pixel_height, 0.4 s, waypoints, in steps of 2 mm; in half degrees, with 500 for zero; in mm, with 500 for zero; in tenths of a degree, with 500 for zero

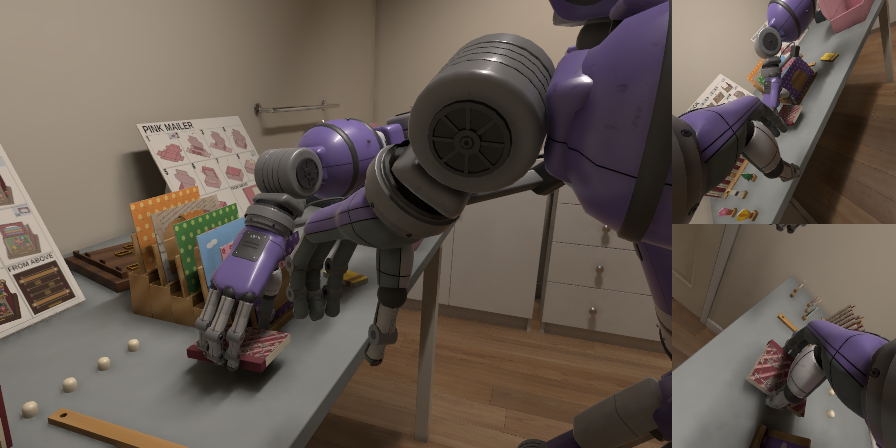R -110 303 543, -13 99 5, -34 0 -94, 70, tips 16 4 125, 21 89 125, 4 89 125, -13 86 122. L 12 193 376, -13 99 5, 53 12 -84, 58, tips 15 -11 125, 21 -83 125, 4 -83 125, -12 -84 122. Base. Camera 1146, 0 27 96, 100 0 0

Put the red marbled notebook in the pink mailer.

R244291454500500500485t500515500i500491500m500495500r500499500 L349323476500500500499t500500500i500501500m500500500r500499500 B500500500
